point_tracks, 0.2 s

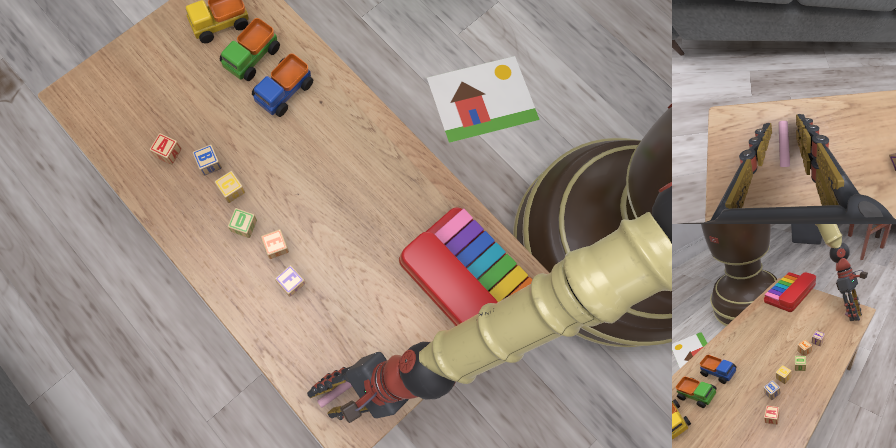R -11 319 1054, -53 38 76, -55 -83 4, 40. Camera 1129, 1 -25 -97
0: (366.2, 387.2, 0.963)
1: (337.8, 412.1, 1.053)
2: (319.8, 384.4, 1.055)

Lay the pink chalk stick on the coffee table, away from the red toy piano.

0: (366.6, 387.1, 0.962)
1: (338.2, 412.0, 1.052)
2: (320.1, 384.2, 1.055)
